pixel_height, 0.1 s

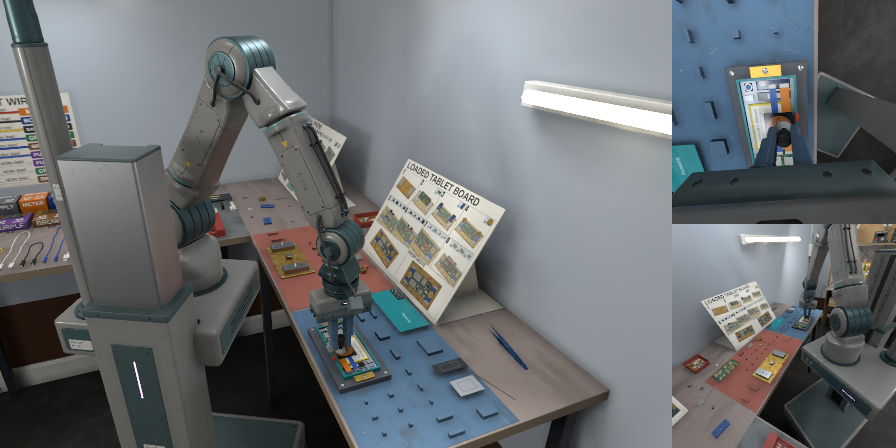R 6 589 734, 0 100 1, -93 0 -37, 17. Base. Camera 636, 0 41 91, 100 0 0

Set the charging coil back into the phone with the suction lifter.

R340341045499500502483 B500500500
